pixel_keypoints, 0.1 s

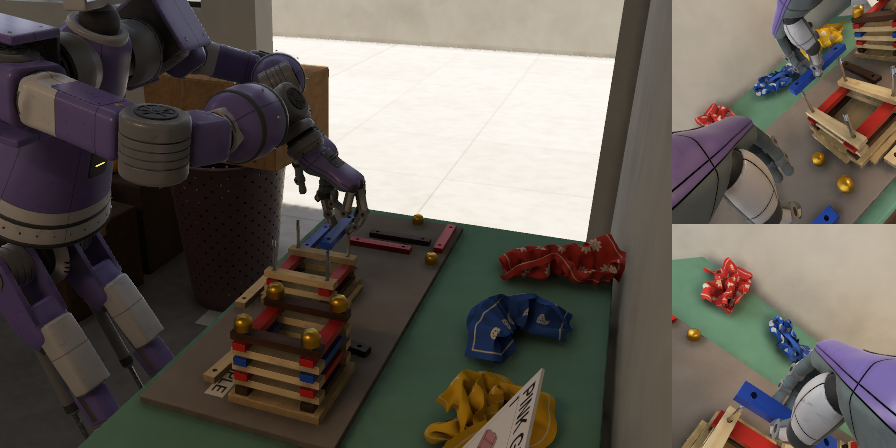R 11 -1 1220, -1 92 39, 93 15 -34, 15, tips 14 32 124, 23 61 125, 6 62 125, -10 43 56. L -48 -66 1398, -7 91 40, -82 -28 50, 28, tips 15 -26 124, 23 -68 125, 6 -68 125, -10 -40 66. Base. Camera 634, 1 -92 -39

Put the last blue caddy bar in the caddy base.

R506400500500497498510499502t502519494i499490497m499491496r500500500 L480393535469472530487479536t500501500i500500500m500500500r500500499 B500500500
